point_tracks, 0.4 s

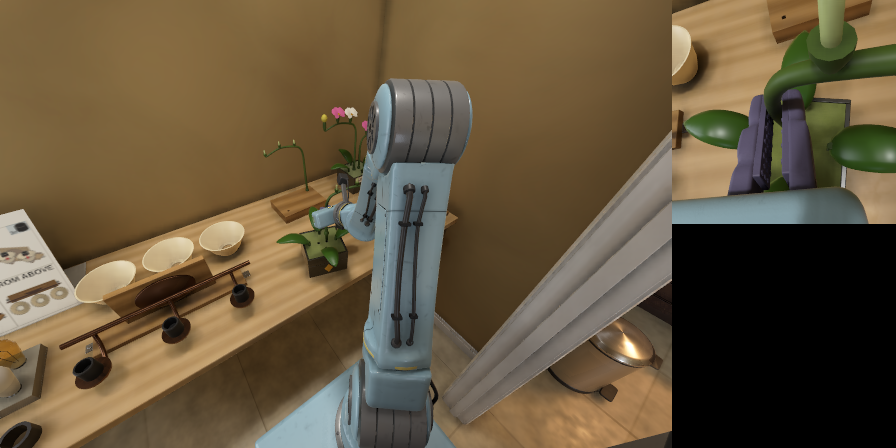R -25 -45 769, -51 -18 84, 84 -32 44, 8. Camera 696, 0 -75 -66
0: (348.7, 214.2, 0.668)
1: (322.5, 209.3, 0.763)
2: (330.5, 206.6, 0.775)

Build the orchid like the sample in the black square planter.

0: (349.0, 217.8, 0.678)
1: (324.1, 212.2, 0.774)
2: (329.9, 210.1, 0.783)
